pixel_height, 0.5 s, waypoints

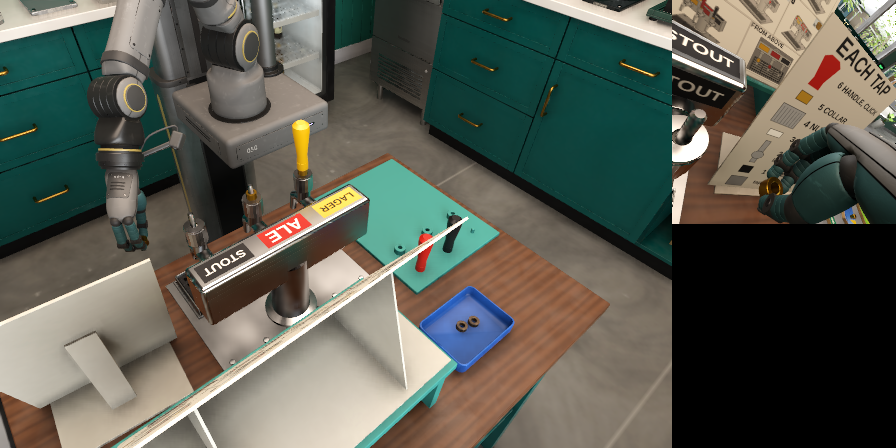R -303 539 501, 0 100 -1, -1 -1 -100, 12, tips 13 26 105, 20 51 105, 5 49 106. Base. Camera 747, 1 71 71, 100 -2 0

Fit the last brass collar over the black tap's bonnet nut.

R183198273500480500488t500509498i499496499m500495498 B500500500
